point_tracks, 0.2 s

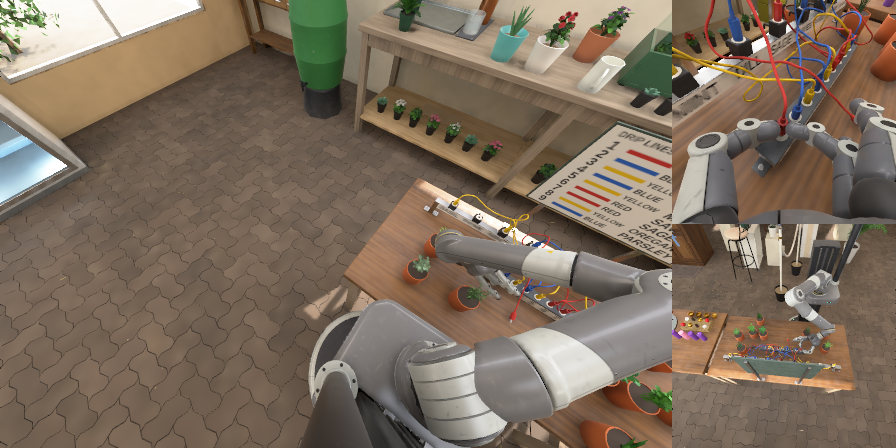R 585 160 813, 84 33 44, -7 86 -51, 6, tips 0 -17 158, 30 94 176, 0 12 162, -30 94 176. Base. Head 35 61. Camera 857, 0 -49 -87
0: (477.9, 258.5, 0.761)
1: (495.2, 263.8, 0.820)
2: (497.3, 270.6, 0.806)
3: (0.000, -0.017, 0.158)
4: (0.030, 0.094, 0.176)
5: (0.000, 0.012, 0.162)
6: (-0.030, 0.094, 0.176)
base: (0.000, 0.000, 0.000)
head: (0.612, 1.061)

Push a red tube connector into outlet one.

0: (477.3, 258.5, 0.761)
1: (494.9, 264.6, 0.819)
2: (496.5, 269.9, 0.809)
3: (0.000, -0.012, 0.155)
4: (0.030, 0.094, 0.177)
5: (0.000, 0.004, 0.157)
6: (-0.030, 0.094, 0.177)
